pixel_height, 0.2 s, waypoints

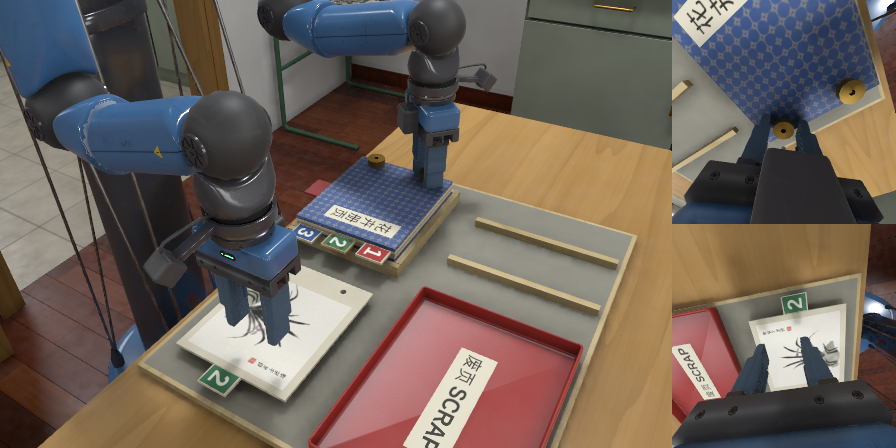R -102 468 459, 0 100 0, -84 0 54, 45. L 122 493 787, 0 100 0, -23 0 97, 37. Base. Camera 558, -2 60 80, 100 4 0

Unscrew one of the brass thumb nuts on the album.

R257319090 L427170066500552500482 B500500500
